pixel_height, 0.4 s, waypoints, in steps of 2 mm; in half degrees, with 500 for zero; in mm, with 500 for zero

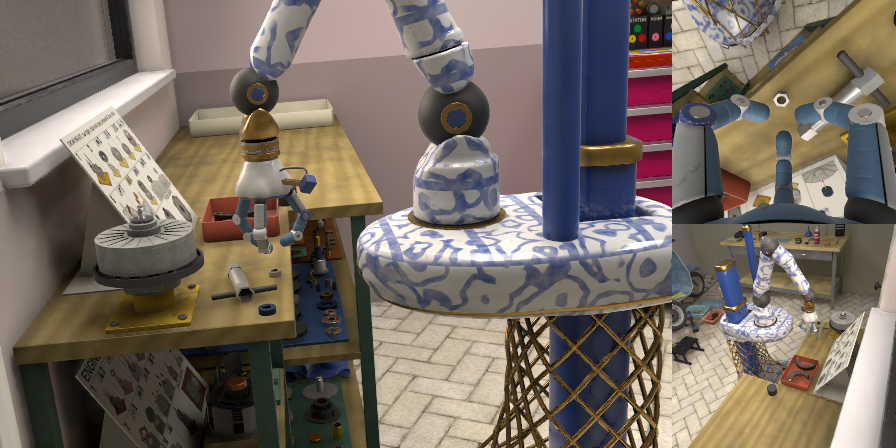R -133 377 1185, 0 100 1, -92 0 -40, 29, tips 0 -25 132, 18 10 132, -19 11 132. Camera 1225, -2 28 96, 100 7 0

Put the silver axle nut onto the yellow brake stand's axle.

R275274401500506500500t500502500i502501501m498501501
